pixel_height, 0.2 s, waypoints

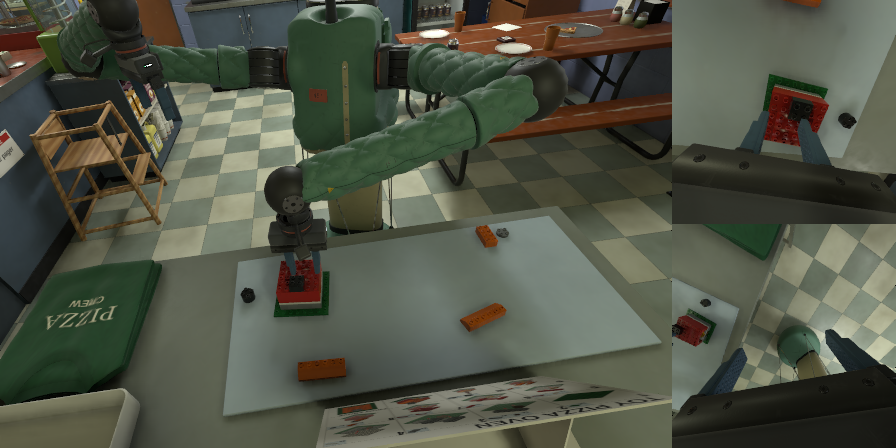R -450 330 818, 0 100 0, -73 0 68, 110. L -113 586 521, 0 100 1, -100 0 0, 41. Base. Camera 715, -5 66 75, 100 8 0

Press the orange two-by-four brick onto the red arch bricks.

R156107386 L327257134500497500500 B500500500
